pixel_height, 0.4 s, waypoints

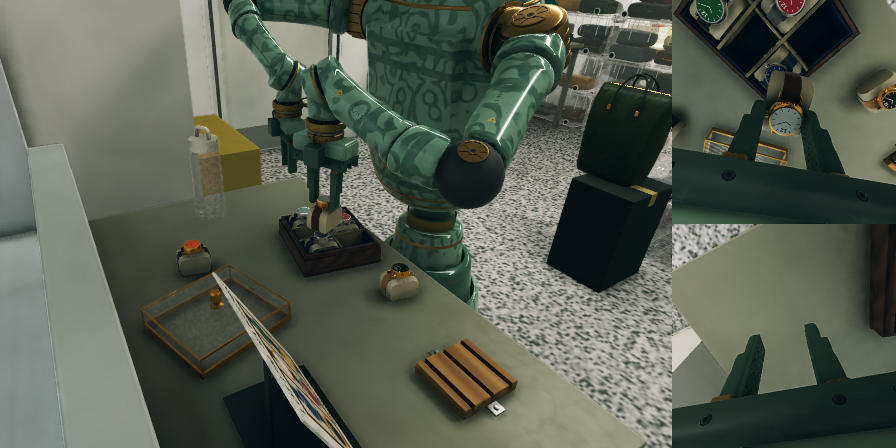R -99 425 1046, 0 100 0, 37 0 -93, 41. L -9 383 776, 0 100 -1, 84 0 -55, 35. Base. Camera 539, 2 49 87, 100 -3 0

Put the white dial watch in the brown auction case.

R288163113500500499500 L316190151500554501498 B500500500
